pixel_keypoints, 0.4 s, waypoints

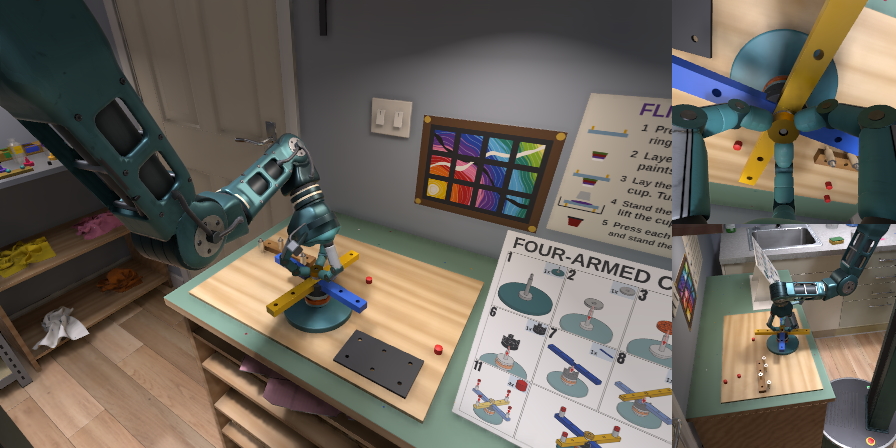R -40 101 719, 1 87 50, -68 -36 64, 23, tips 0 -20 136, 17 10 136, -17 10 136. Base. Camera 547, -1 -87 -50

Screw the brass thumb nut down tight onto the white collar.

R478496500488580499472565502t500499500i501500500m499500500 B500500500
